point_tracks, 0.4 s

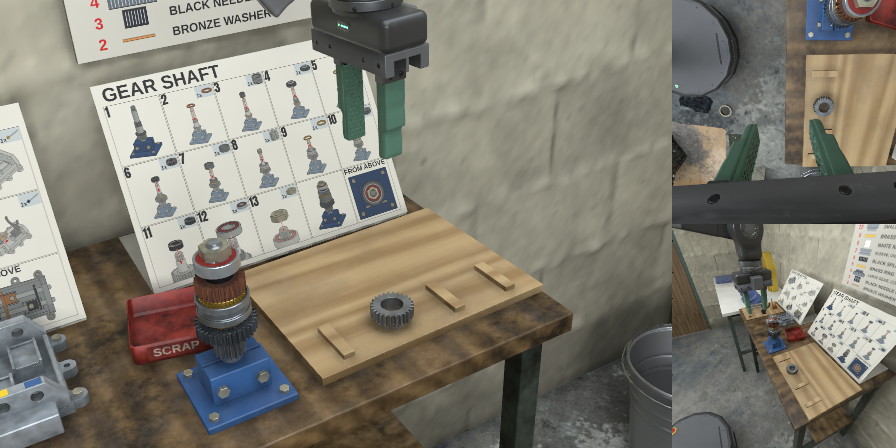R 33 -83 722, 6 86 50, -56 -38 73, 46. Camera 614, -6 -87 -50
0: (365.0, 3.4, 0.662)
1: (392.7, 144.3, 0.698)
2: (350.1, 123.1, 0.746)

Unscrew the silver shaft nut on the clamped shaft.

0: (255.2, 38.4, 0.697)
1: (277.1, 173.4, 0.729)
2: (261.7, 146.7, 0.784)
